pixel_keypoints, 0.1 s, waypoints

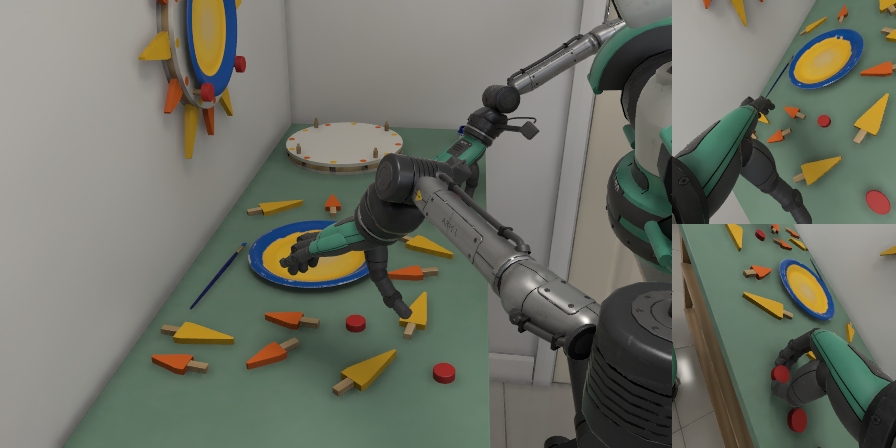R 222 -25 1314, 2 88 47, -88 24 -41, 22, tips 15 27 124, 24 63 126, 6 65 125, -10 43 56, -22 42 50. L 23 90 888, 3 88 46, 71 31 -64, 96, tips 15 36 106, 21 -130 107, 4 -130 108, -13 -131 105, -31 -125 83. Base. Camera 603, -3 -89 -46

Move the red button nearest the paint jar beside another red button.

R620390500622476498610480502t500501500i500500500m500500500r500500500l501500500 L515478500551631500486579500t501499501i500500500m500500500r500500500l500500500 B500500500
